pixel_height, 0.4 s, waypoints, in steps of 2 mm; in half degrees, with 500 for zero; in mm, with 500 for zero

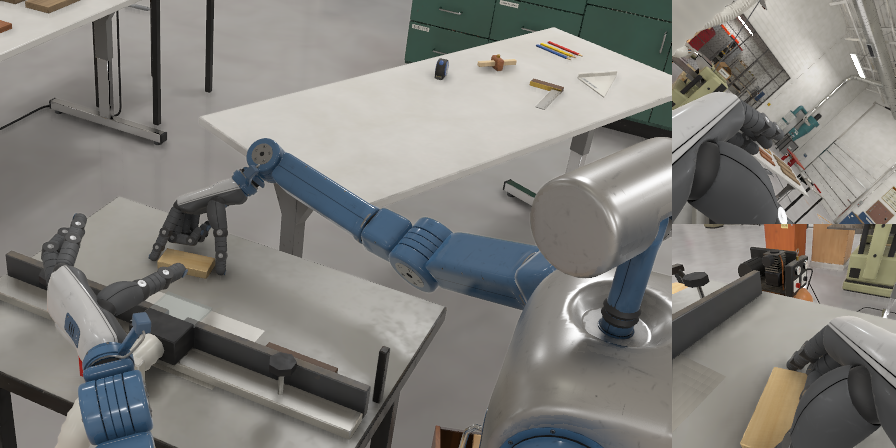R -216 1146 1668, -13 81 -57, -97 0 23, 90, tips 21 -9 177, 21 142 178, 9 62 106, -14 57 94, -30 55 85. L -239 776 1143, 31 -4 95, 93 22 -29, 136, tips 21 15 175, 30 -148 177, 6 -149 178, -18 -150 173, -40 -147 146. Camera 2075, 5 52 85, 100 -9 0

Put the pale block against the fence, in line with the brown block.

R187257465500500501499t500500500i500500500m500500500r500500500l500500500 L125249649500500500500
